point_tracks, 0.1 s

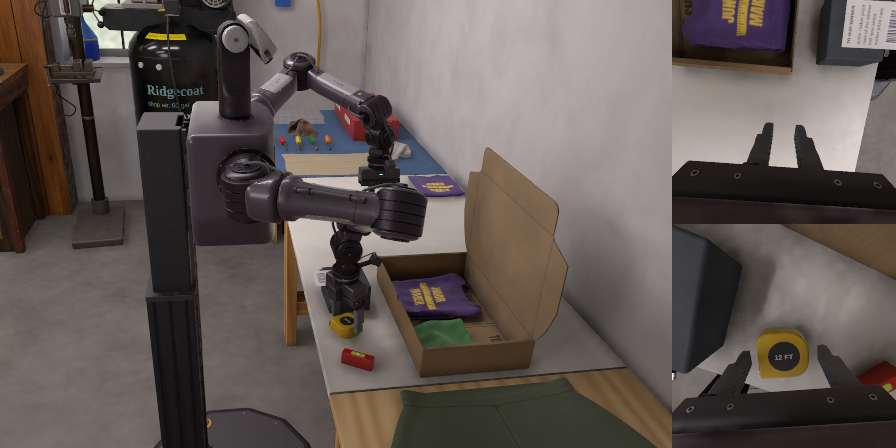R 27 237 1503, 2 88 47, 60 36 -71, 81. L 121 -45 1739, -1 95 30, -99 4 -16, 26. Base. Camera 902, 4 -90 -43
0: (345.5, 277.7, 1.447)
1: (333.7, 308.9, 1.539)
2: (358.6, 328.2, 1.467)
10: (378.4, 166.6, 1.702)
11: (369.3, 207.8, 1.735)
12: (384.8, 207.2, 1.743)
base: (0.000, 0.000, 0.000)

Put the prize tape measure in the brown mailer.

0: (344.6, 283.7, 1.454)
1: (333.0, 314.3, 1.546)
2: (357.8, 333.9, 1.474)
10: (378.3, 166.6, 1.702)
11: (369.3, 207.8, 1.735)
12: (384.7, 207.2, 1.743)
